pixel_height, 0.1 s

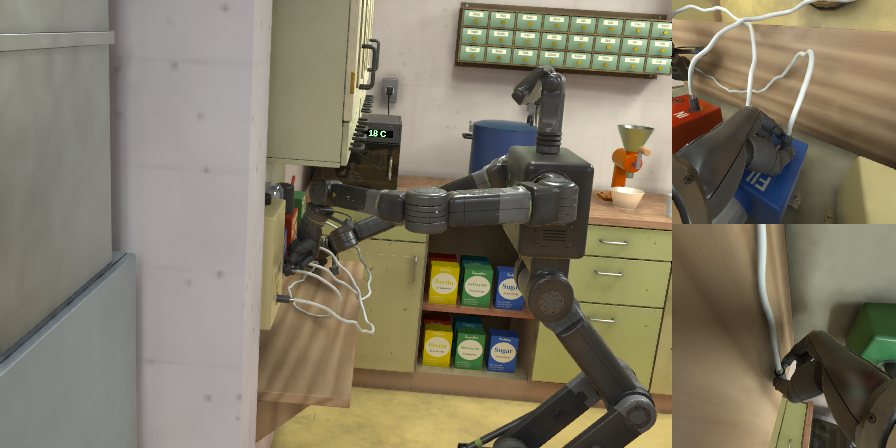R -22 780 2408, 9 67 74, -99 0 13, 5, tips 15 32 124, 16 59 125, 7 45 63, -10 42 56, -22 41 51. L -88 616 1867, -68 65 -35, -29 -68 -68, 0, tips 21 -42 121, 16 -66 127, 7 -45 63, -10 -43 55, -22 -42 51. Base. Camera 794, 2 25 97, 100 -6 0

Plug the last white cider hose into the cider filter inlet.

R313265013500500500495t503529488i506472486m500500500r500500500l500500500 L281265183500500502500t498478490i506538483m500500500r500500500l501500500 B500500500
